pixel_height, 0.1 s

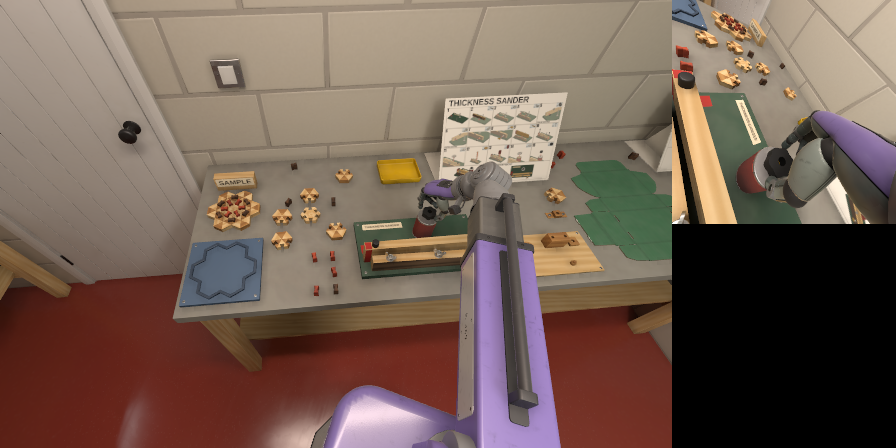R 272 701 579, 2 100 0, -63 1 78, 25, tips 15 17 122, 15 78 123, 6 36 87, -9 32 78, -18 32 70. Base. Camera 828, 0 80 60, 100 0 0

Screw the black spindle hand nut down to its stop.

R428210128500443502499t499500500i500500500m500500500r500499499l500501501 B500500500
